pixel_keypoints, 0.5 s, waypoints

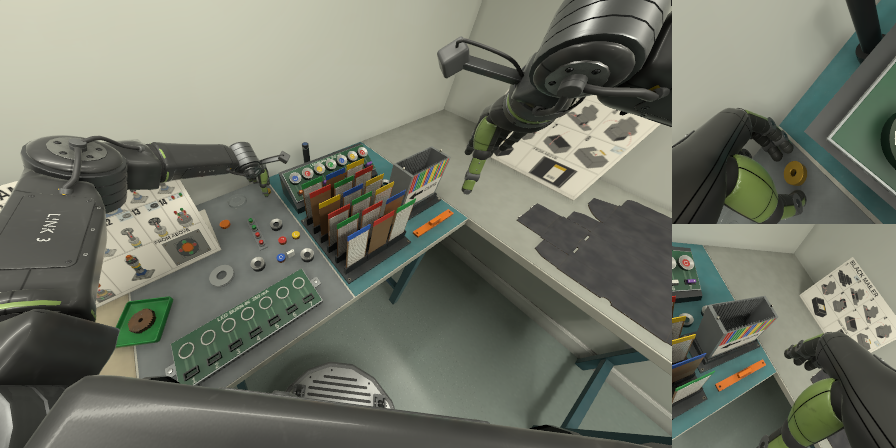R 238 -101 395, 0 64 77, 42 -70 58, 96, tips 15 -12 123, 21 106 124, 4 106 125, -13 107 122, -28 104 102. L -245 -126 780, 0 62 79, 24 76 -60, 41, tips 15 -19 124, 24 -75 125, 6 -74 126, -10 -40 66, -22 -39 60. Base. Head 6 50. Camera 546, 0 -63 -77

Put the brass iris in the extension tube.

R674303498t500500500i500500500m500500500r500500500l500500500 L421406513431458507430438515t500500501i500500501m500500500r500500500l500500500 B500500500
